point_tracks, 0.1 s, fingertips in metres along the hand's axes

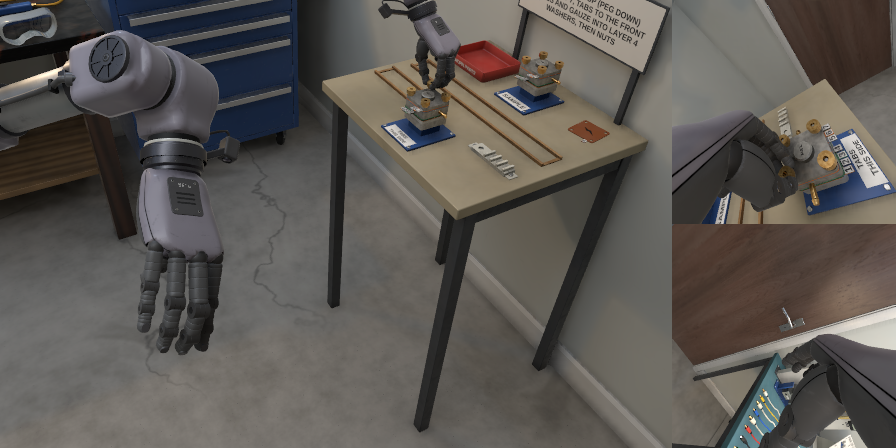R -172 85 660, -38 87 31, 56 49 -67, 96, tips 15 -12 123, 26 105 124, 5 106 125, -16 106 122, -40 102 103. L 210 -314 1408, -3 75 66, -67 -51 55, 10, tips 15 -34 123, 21 -59 125, 5 -60 125, -12 -42 56, -28 -40 51. Base. Camera 797, 3 -75 -66
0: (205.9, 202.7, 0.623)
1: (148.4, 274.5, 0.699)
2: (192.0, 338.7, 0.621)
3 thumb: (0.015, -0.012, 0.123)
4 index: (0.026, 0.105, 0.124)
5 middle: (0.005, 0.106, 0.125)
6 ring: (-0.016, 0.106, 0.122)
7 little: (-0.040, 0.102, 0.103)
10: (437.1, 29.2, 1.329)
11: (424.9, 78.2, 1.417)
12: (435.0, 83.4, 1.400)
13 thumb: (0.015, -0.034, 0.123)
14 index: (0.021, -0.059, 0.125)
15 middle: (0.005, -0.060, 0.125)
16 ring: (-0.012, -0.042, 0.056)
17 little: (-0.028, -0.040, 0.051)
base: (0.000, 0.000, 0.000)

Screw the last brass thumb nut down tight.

0: (205.8, 202.6, 0.623)
1: (148.3, 274.4, 0.699)
2: (191.9, 338.6, 0.621)
10: (438.0, 29.2, 1.329)
11: (427.9, 78.6, 1.416)
12: (432.9, 82.7, 1.402)
13 thumb: (0.018, -0.062, 0.111)
14 index: (0.021, -0.045, 0.120)
15 middle: (0.005, -0.046, 0.118)
17 little: (-0.027, -0.039, 0.052)
